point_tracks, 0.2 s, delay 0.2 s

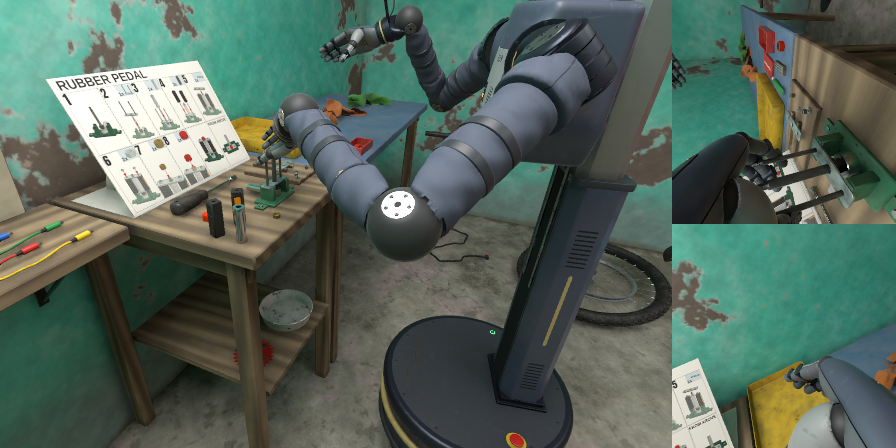R -9 -475 1086, -76 65 -5, -47 -49 73, 96, tips 15 -12 123, 21 106 124, 4 106 125, -13 107 122, -28 104 102. L -160 -146 877, -74 40 54, -38 41 -83, 35, tips 15 -29 122, 21 -91 126, 4 -67 124, -12 -77 122, -28 -79 109. Base. Camera 1190, 3 -88 -48
0: (364.0, 27.1, 1.092)
1: (341.9, 57.6, 1.044)
2: (322.5, 50.4, 1.128)
3: (0.015, -0.012, 0.123)
4: (0.021, 0.106, 0.124)
5: (0.004, 0.106, 0.125)
6: (-0.013, 0.107, 0.122)
7: (-0.028, 0.104, 0.102)
10: (300.9, 130.4, 0.812)
11: (257.6, 161.7, 0.855)
12: (270.5, 155.1, 0.900)
13: (0.015, -0.029, 0.122)
14: (0.021, -0.091, 0.126)
15: (0.004, -0.067, 0.124)
16: (-0.012, -0.077, 0.122)
17: (-0.028, -0.079, 0.109)
base: (0.000, 0.000, 0.000)

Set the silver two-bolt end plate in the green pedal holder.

0: (363.9, 27.2, 1.093)
1: (341.8, 57.7, 1.044)
2: (322.4, 50.4, 1.129)
10: (300.8, 130.8, 0.813)
11: (256.4, 162.7, 0.851)
12: (271.3, 155.0, 0.904)
13: (0.015, -0.025, 0.123)
14: (0.021, -0.096, 0.126)
15: (0.004, -0.072, 0.124)
16: (-0.012, -0.083, 0.122)
17: (-0.028, -0.084, 0.109)
